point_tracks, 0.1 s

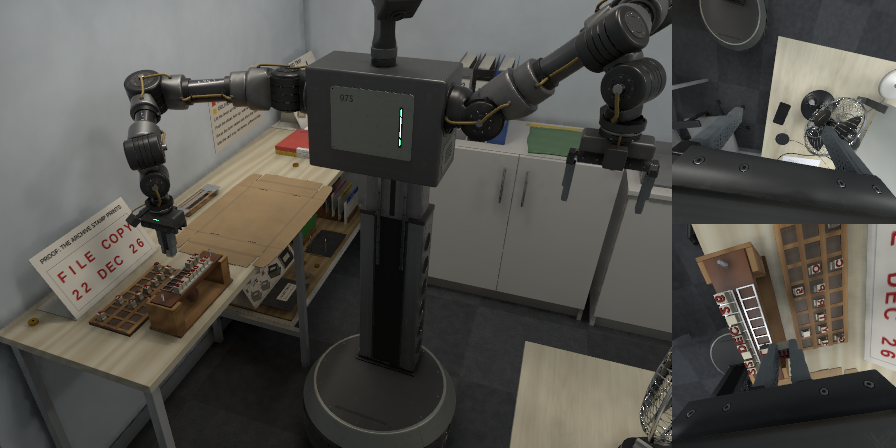R -449 68 1458, 1 85 52, -93 -18 32, 15. L 473 -44 964, 2 85 52, 91 20 -36, 110. Base. Camera 976, -2 -85 -52
0: (160.1, 209.7, 1.395)
1: (173.6, 249.7, 1.452)
2: (162.8, 247.1, 1.463)
10: (617.9, 135.0, 0.902)
11: (641.4, 205.1, 0.941)
12: (561.9, 191.7, 0.988)
base: (0.000, 0.000, 0.000)

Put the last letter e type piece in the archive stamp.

0: (172.7, 218.2, 1.391)
1: (184.9, 257.6, 1.449)
2: (176.2, 255.5, 1.458)
10: (618.0, 135.1, 0.901)
11: (641.5, 205.3, 0.941)
12: (562.0, 191.8, 0.987)
